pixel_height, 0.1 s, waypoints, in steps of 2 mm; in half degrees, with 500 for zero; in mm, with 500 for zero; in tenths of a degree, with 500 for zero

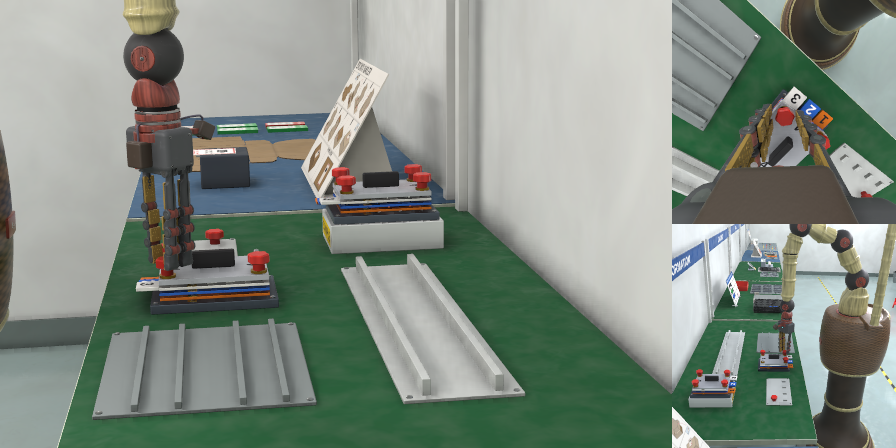R -252 389 1558, 1 100 0, -74 0 67, 38. Base. Camera 1277, -1 22 97, 100 2 0

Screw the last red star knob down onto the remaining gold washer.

R166243449500500500501 B500500500
